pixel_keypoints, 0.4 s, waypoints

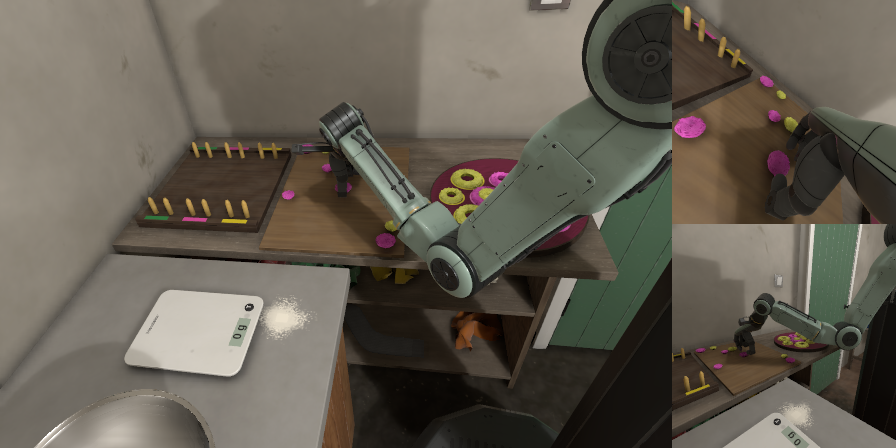R 22 -98 1045, 8 75 66, 10 -66 74, 29, tips 22 23 129, 22 90 130, 8 53 90, -13 48 80. Base. Camera 642, -8 -75 -66

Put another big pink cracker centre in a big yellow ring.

R504383506507453506508436506t500500500i500500500m500500500r500500500 B500500500
